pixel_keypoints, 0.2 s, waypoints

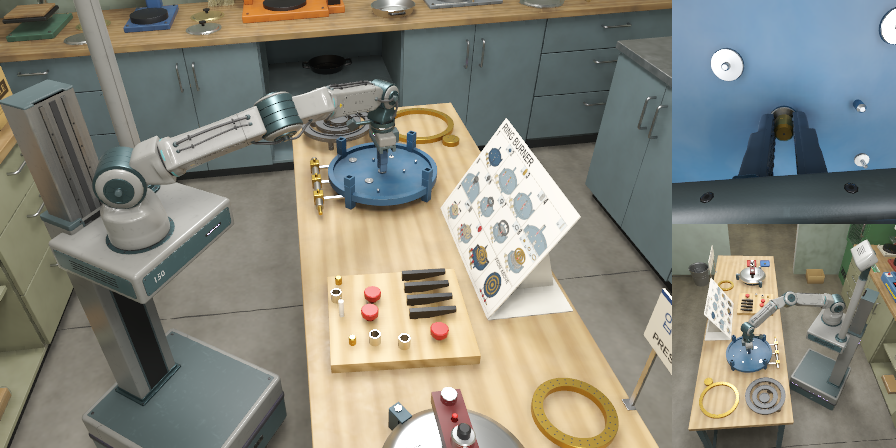R 135 -171 1640, 5 79 61, -22 -58 78, 14. Base. Camera 922, -5 -80 -60

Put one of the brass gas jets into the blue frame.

R545358500544415504546409497 B500500500
